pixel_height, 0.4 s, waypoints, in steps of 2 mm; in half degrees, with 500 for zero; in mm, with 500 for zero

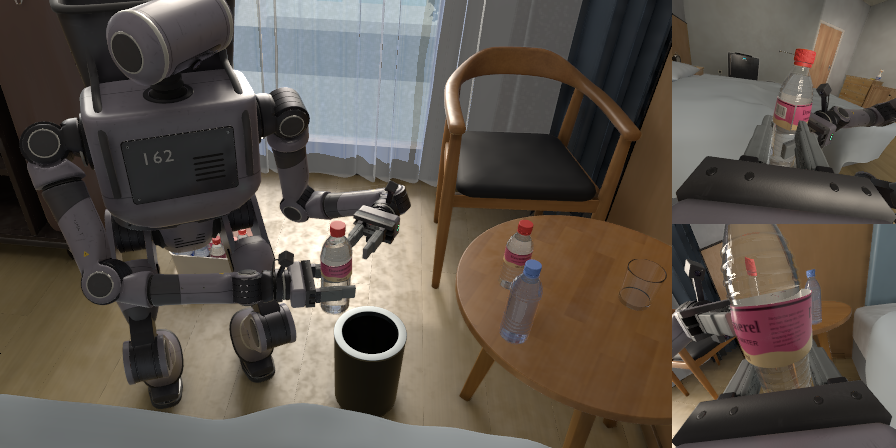R 40 840 917, 99 4 16, 16 0 -99, 58. L 62 790 966, -46 0 -89, -89 0 46, 34. Camera 1533, 1 60 80, 100 -2 0

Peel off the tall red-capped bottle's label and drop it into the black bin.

R346279347500500500494 L355248373
